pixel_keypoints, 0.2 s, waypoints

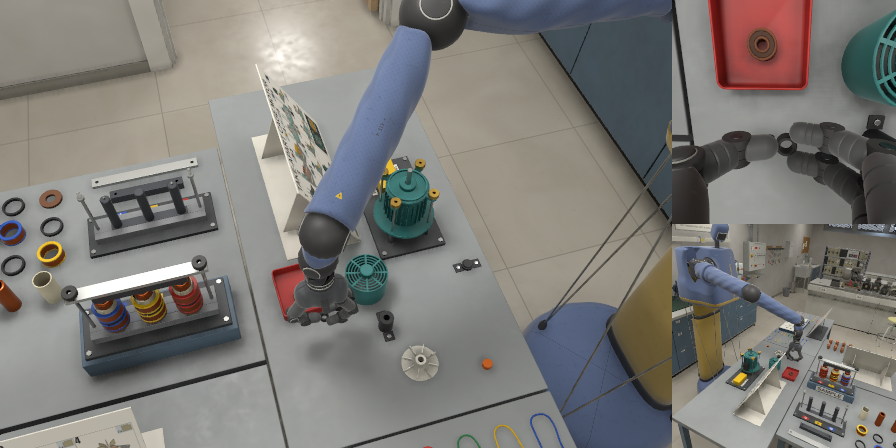R -28 208 1404, 2 55 84, 97 -22 12, 9, tips 0 -17 158, 15 14 160, -15 14 160. Base. Camera 1357, 0 -56 -83

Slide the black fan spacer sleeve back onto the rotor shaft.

R495564494492606495502603494t500501500i500498499m500500499 B500500500
